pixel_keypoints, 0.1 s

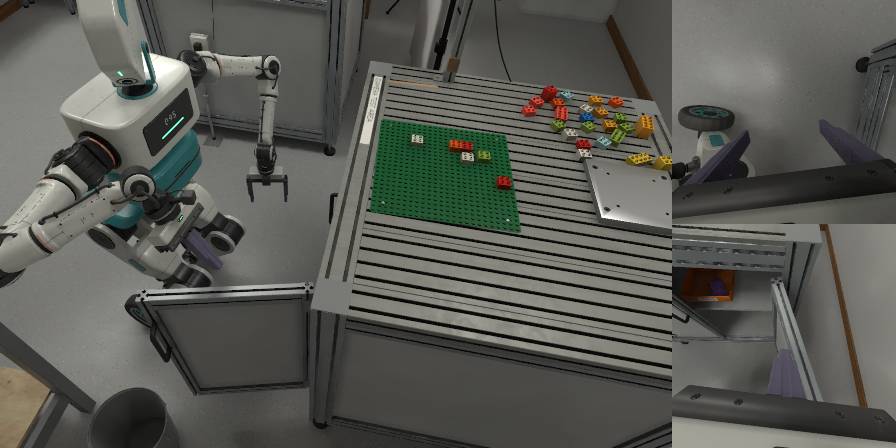R -284 94 1031, 44 68 59, -31 73 -61, 0. L -282 -108 1841, -5 63 78, 100 -1 7, 128. Base. Camera 1790, 5 -63 -77

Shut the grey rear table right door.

R335528449372570459367585454 L431430500450460500415461500 B500500500
